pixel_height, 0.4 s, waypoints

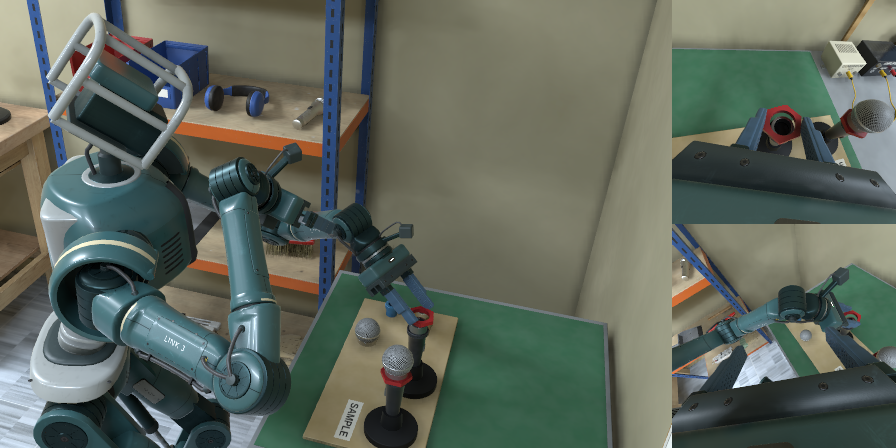R -40 636 1081, 46 62 63, 78 5 -62, 110. L 183 831 1065, 62 61 -48, -61 0 -79, 48. Base. Camera 1016, 2 52 85, 100 -3 0

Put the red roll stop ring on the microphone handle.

R300213380 L417310184500500500490 B500500500
